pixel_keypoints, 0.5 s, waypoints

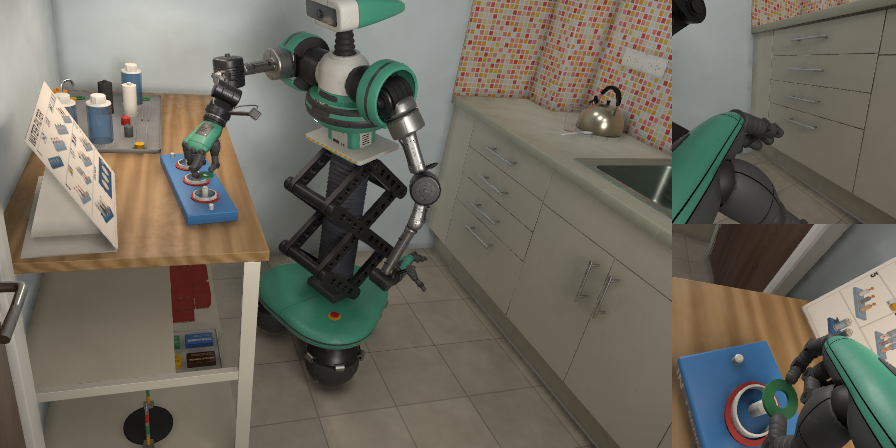R -338 -122 1430, -13 88 46, -42 37 -83, 20, tips 17 22 107, 17 70 108, 6 45 64, -10 41 58, -21 41 52. L 306 173 1948, 72 44 54, -9 83 -55, 96, tips 15 12 123, 21 -106 124, 4 -106 125, -13 -107 122, -28 -104 102. Base. Camera 1532, 12 -88 -47

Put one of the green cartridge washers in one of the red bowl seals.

R371371508372435503367439512t500502499i501495498m500500500r500500500l500500500 L563551500585594500586551500 B500501500
